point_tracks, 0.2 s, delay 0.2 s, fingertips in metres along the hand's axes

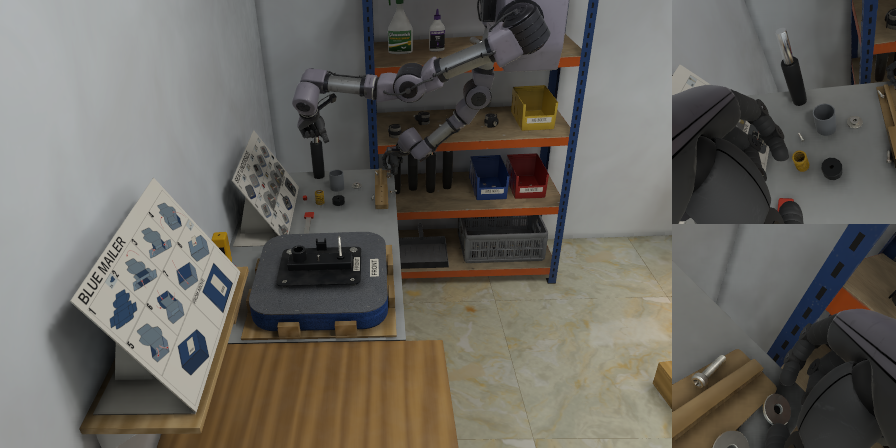R 227 -222 2502, -9 85 53, -31 -53 79, 18, tips 16 23 108, 23 70 109, 5 43 74, -11 40 66, -27 37 60. L -41 -280 1991, 39 77 51, 37 38 -85, 20, tips 16 -22 108, 23 -71 110, 5 -43 74, -11 -40 66, -27 -38 60. Base. Camera 1143, -7 -85 -52
0: (392.8, 144.3, 2.439)
1: (390.6, 172.4, 2.487)
2: (387.1, 168.3, 2.517)
3 thumb: (0.016, 0.023, 0.108)
4 index: (0.023, 0.070, 0.109)
5 middle: (0.005, 0.043, 0.074)
6 ring: (-0.011, 0.040, 0.066)
7 little: (-0.027, 0.037, 0.060)
10: (308.0, 108.7, 1.931)
11: (324.9, 141.1, 1.975)
12: (320.8, 138.1, 2.008)
13 thumb: (0.016, -0.022, 0.108)
14 index: (0.023, -0.071, 0.110)
15 middle: (0.005, -0.043, 0.074)
16 ring: (-0.011, -0.040, 0.066)
17 little: (-0.027, -0.038, 0.060)
base: (0.000, 0.000, 0.000)

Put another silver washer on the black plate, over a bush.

0: (392.7, 145.3, 2.441)
1: (390.3, 173.3, 2.490)
2: (387.0, 169.3, 2.519)
3 thumb: (0.016, 0.025, 0.108)
4 index: (0.023, 0.069, 0.109)
10: (308.0, 108.7, 1.930)
11: (325.0, 141.1, 1.974)
12: (320.8, 138.1, 2.008)
14 index: (0.023, -0.070, 0.109)
15 middle: (0.005, -0.043, 0.075)
17 little: (-0.027, -0.037, 0.059)
